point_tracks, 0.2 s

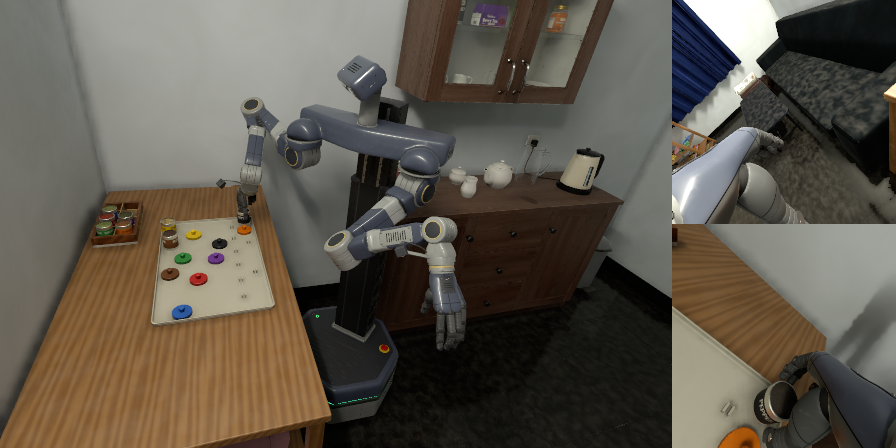R -367 -49 1526, -8 86 51, -36 -50 79, 65, tips 15 7 124, 24 86 125, 6 87 126, -9 40 66, -21 39 60. L 238 252 943, -9 86 51, -17 -52 84, 96, tips 15 12 123, 21 -106 124, 4 -106 125, -13 -107 122, -28 -104 102. Base. Camera 817, 9 -86 -50
0: (241.4, 183.2, 1.465)
1: (244.5, 215.9, 1.493)
2: (241.0, 205.7, 1.560)
3: (0.015, 0.007, 0.124)
4: (0.024, 0.086, 0.125)
5: (0.006, 0.087, 0.126)
6: (-0.009, 0.040, 0.066)
7: (-0.021, 0.039, 0.060)
10: (443.5, 287.9, 0.882)
11: (423.3, 308.9, 0.991)
12: (441.6, 344.0, 0.894)
13: (0.015, 0.012, 0.123)
14: (0.021, -0.106, 0.124)
15: (0.004, -0.106, 0.125)
16: (-0.013, -0.107, 0.122)
17: (-0.028, -0.104, 0.102)
base: (0.000, 0.000, 0.000)

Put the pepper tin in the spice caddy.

0: (241.4, 183.1, 1.465)
1: (244.5, 215.8, 1.493)
2: (241.0, 205.7, 1.559)
3: (0.015, 0.009, 0.124)
4: (0.024, 0.085, 0.125)
5: (0.006, 0.085, 0.126)
6: (-0.010, 0.040, 0.066)
7: (-0.021, 0.039, 0.059)
10: (443.6, 287.9, 0.882)
11: (423.4, 308.9, 0.991)
12: (441.7, 344.0, 0.894)
